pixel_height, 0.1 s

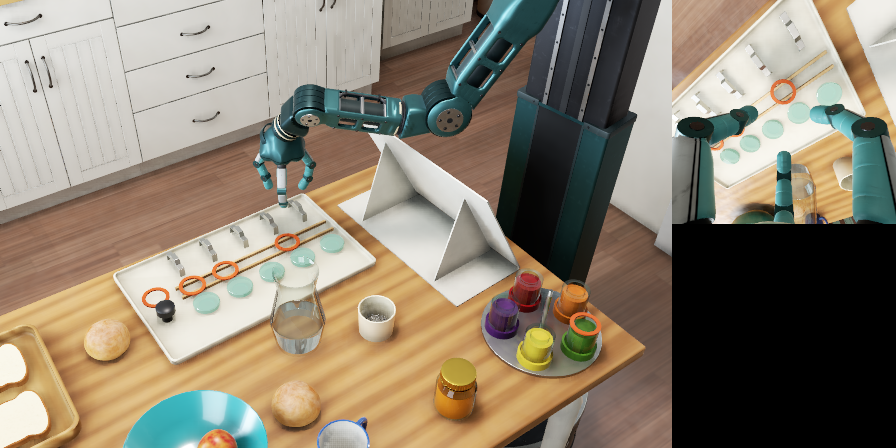R -108 988 1273, 0 100 0, 86 0 -51, 65, tips 0 -41 152, 35 20 152, -36 21 152. Base. Camera 1155, 0 65 76, 100 0 0

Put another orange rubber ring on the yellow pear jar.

R284190162500500500499i500500500m500500500 B500500500
